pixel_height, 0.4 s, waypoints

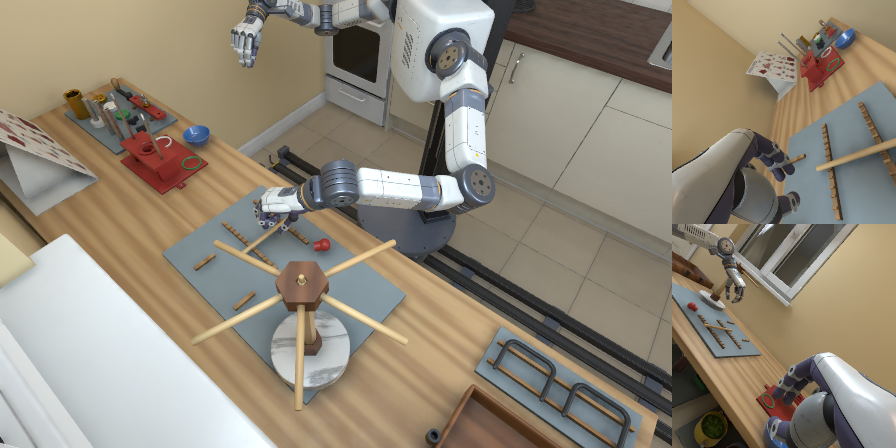R -275 642 1159, -17 87 -47, -20 -50 -84, 20, tips 15 29 124, 24 64 126, 6 64 125, -10 40 66, -21 39 60. L -139 690 543, -30 95 -13, 90 23 -38, 19, tips 15 -30 124, 24 -64 126, 7 -64 125, -10 -40 66, -21 -39 59. Base. Camera 850, 0 78 62, 100 0 0

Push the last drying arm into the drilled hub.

R248062209500500500501t500499500i500500500m500500500r500500499l500500500 L263227065503543478500t500500500i500500500m500500500r500500500l500500500 B500500500
